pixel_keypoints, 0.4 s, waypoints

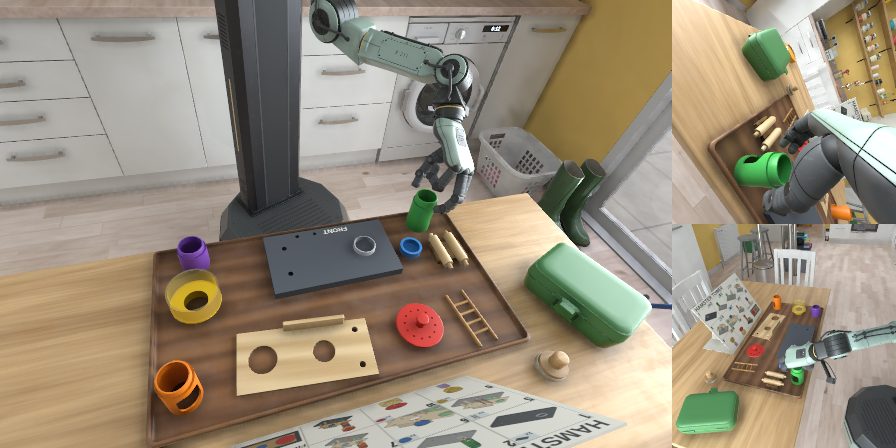R 218 -70 851, -47 73 50, 46 68 -57, 74, tips 20 10 149, 31 102 150, 8 102 150, -13 48 80. Base. Camera 659, 9 -68 -73

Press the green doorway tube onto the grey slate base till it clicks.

R620402517580449508598478523t500512500i500488500m500487500r500500500
